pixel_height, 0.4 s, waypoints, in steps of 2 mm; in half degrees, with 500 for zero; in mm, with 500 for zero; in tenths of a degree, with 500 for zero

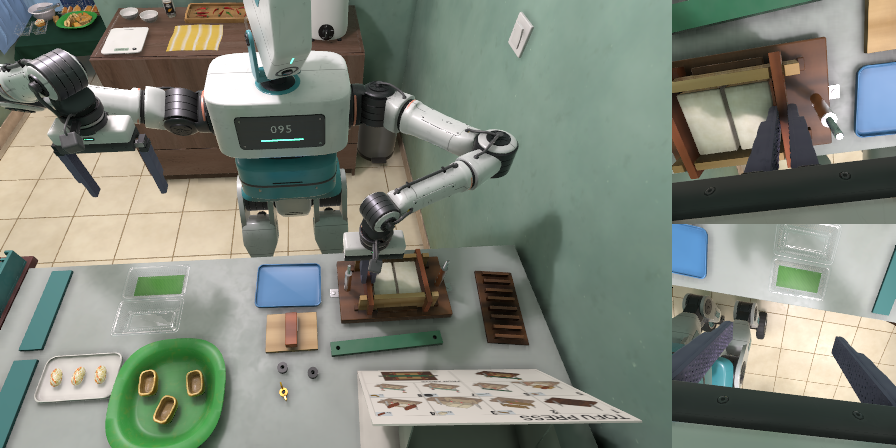R -422 601 533, 0 100 0, -100 0 -9, 128. L 95 828 451, 0 100 0, -100 0 -7, 11. Base. Camera 1712, 2 80 59, 100 -2 0

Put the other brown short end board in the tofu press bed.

R128187556 L367276442500500501513 B500500500
